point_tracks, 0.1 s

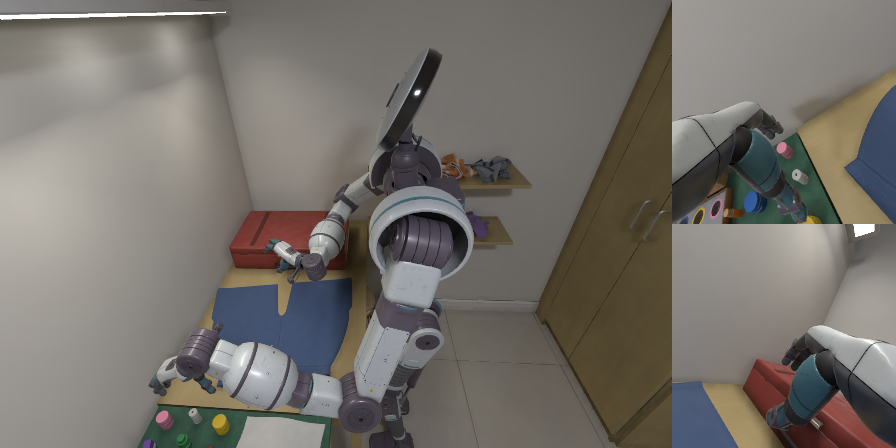R -273 157 1375, -54 38 75, -49 -87 8, 80, tips 22 8 154, 30 108 155, 6 108 154. L -441 486 931, 5 83 56, 99 1 -10, 119, tips 21 13 152, 30 -130 154, 6 -130 154. Base. Camera 1056, -6 -83 -56
0: (284.0, 250.2, 1.285)
1: (278.1, 268.7, 1.371)
2: (267.2, 248.7, 1.379)
3: (0.022, 0.008, 0.154)
4: (0.030, 0.108, 0.155)
5: (0.006, 0.108, 0.154)
10: (172.8, 363.2, 0.864)
11: (208.9, 387.9, 0.924)
12: (164.7, 385.1, 0.938)
13: (0.021, 0.013, 0.152)
14: (0.030, -0.130, 0.154)
15: (0.006, -0.130, 0.154)
base: (0.000, 0.000, 0.000)

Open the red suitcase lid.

0: (287.4, 252.6, 1.302)
1: (279.6, 268.8, 1.392)
2: (271.6, 247.7, 1.399)
3: (0.022, 0.007, 0.154)
10: (172.8, 363.5, 0.865)
11: (209.0, 388.2, 0.925)
12: (164.8, 385.5, 0.939)
